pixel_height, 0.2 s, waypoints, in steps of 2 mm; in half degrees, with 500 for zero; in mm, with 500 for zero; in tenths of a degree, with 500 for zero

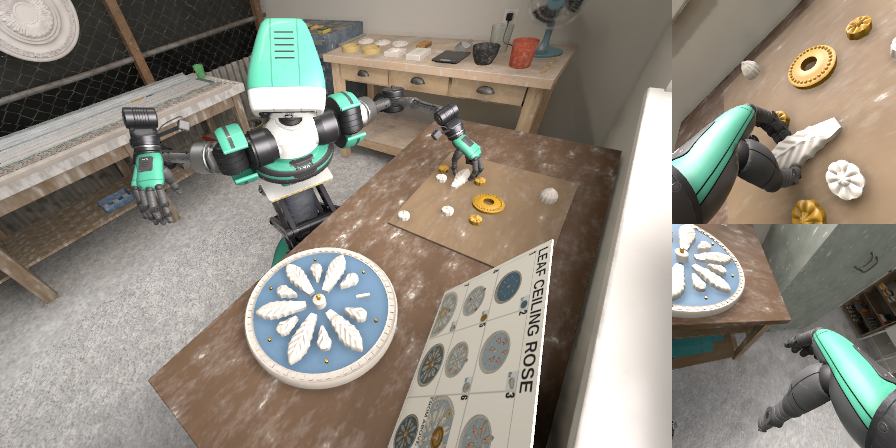R -482 466 624, 1 100 2, 11 2 -99, 96, tips 15 -12 123, 21 106 124, 4 107 126, -12 107 121, -28 104 102. L 396 660 926, -1 100 1, -77 -1 64, 42, tips 15 -18 125, 24 -75 126, 6 -75 125, -10 -40 66, -22 -39 59. Base. Camera 1486, -7 68 73, 99 10 0

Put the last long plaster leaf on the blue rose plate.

R172203510501500500500t500500500i500500500m500500500r500501500l500499500 L463173413500500500482t502472492i499513497m500512496r500500497l501500497 B500500500
